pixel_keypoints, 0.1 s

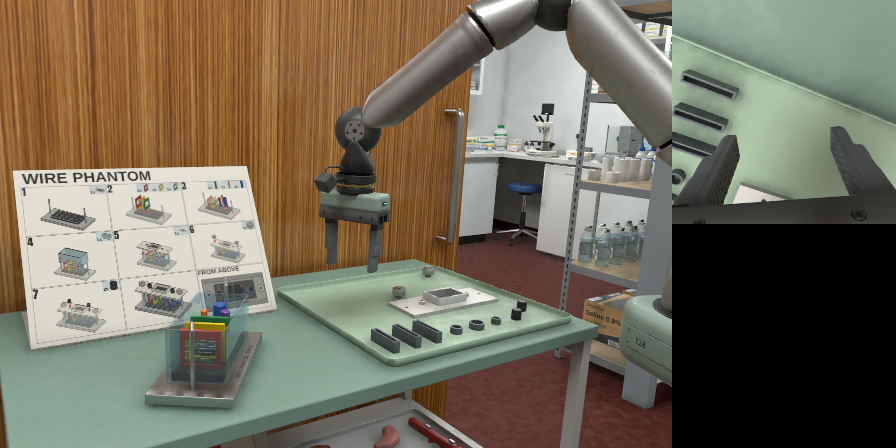R 27 64 998, -4 98 19, -86 -13 49, 70. Base. Camera 1242, 4 -98 -19

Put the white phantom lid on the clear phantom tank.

R539456532557562528515549534 B500500500
